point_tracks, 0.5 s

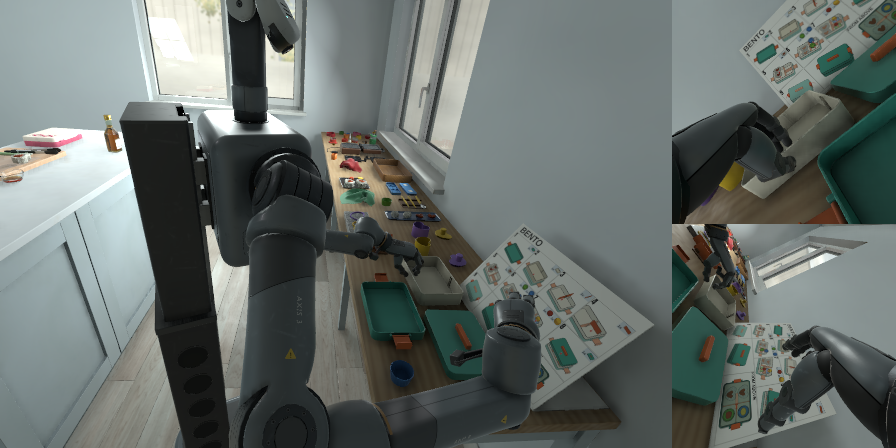R 368 223 655, 53 57 62, 21 -81 55, 96, tips 17 -13 122, 29 106 123, 6 107 125, -18 107 121. L 252 163 1080, 29 83 48, -96 25 13, 15, tips 17 -31 123, 25 -63 124, 6 -63 124, -13 -40 67. Base. Camera 669, 8 -88 -46
0: (501.9, 308.1, 0.580)
1: (516.8, 361.2, 0.623)
2: (511.4, 304.9, 0.687)
3: (0.017, -0.013, 0.122)
4: (0.029, 0.106, 0.123)
5: (0.006, 0.107, 0.125)
6: (-0.018, 0.107, 0.121)
10: (402.7, 242.7, 1.023)
11: (404.2, 272.1, 1.083)
12: (414.4, 269.7, 1.078)
13: (0.017, -0.031, 0.123)
14: (0.025, -0.063, 0.124)
15: (0.006, -0.063, 0.124)
16: (-0.013, -0.040, 0.067)
base: (0.000, 0.000, 0.000)

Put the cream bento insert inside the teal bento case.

0: (501.9, 307.9, 0.580)
1: (516.9, 361.0, 0.623)
2: (511.4, 304.8, 0.687)
10: (402.6, 243.3, 1.024)
11: (405.1, 272.4, 1.083)
12: (413.2, 270.4, 1.080)
13: (0.017, -0.035, 0.123)
14: (0.025, -0.058, 0.124)
15: (0.006, -0.057, 0.124)
